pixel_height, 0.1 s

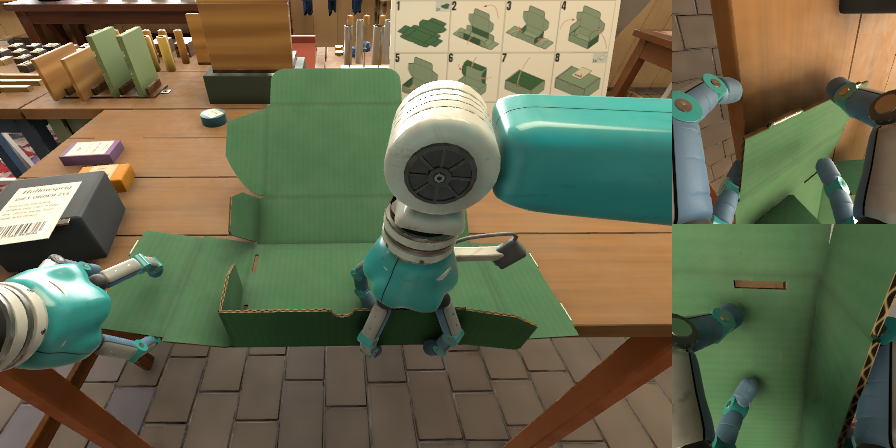R 68 321 198, 0 100 0, -67 0 -74, 72, tips 0 -45 122, 41 0 123, 0 40 123, -38 0 122. L -234 301 208, -3 75 66, -72 -48 51, 81, tips 0 47 123, 46 0 123, 0 -48 123, -46 0 123. Base. Head 0 42. Camera 335, 0 67 74, 100 0 0

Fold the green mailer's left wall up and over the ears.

R398326005497500501499t500502500i499500500m500500500r496500501 L115289057500494507499t500500500i500500500m500501500r500500500 B500500500
